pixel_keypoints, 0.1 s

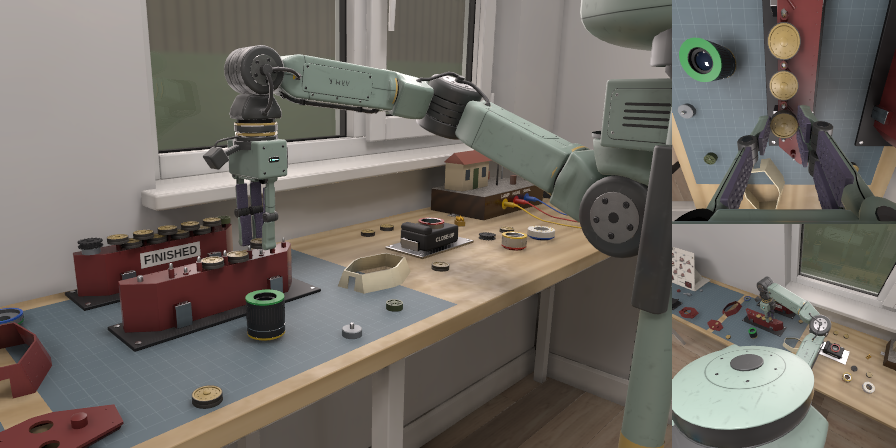R -117 17 863, 1 97 24, -68 -17 72, 31. Base. Camera 1113, 0 -97 -24

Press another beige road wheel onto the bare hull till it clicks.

R421405501427521514421517489 B500500500
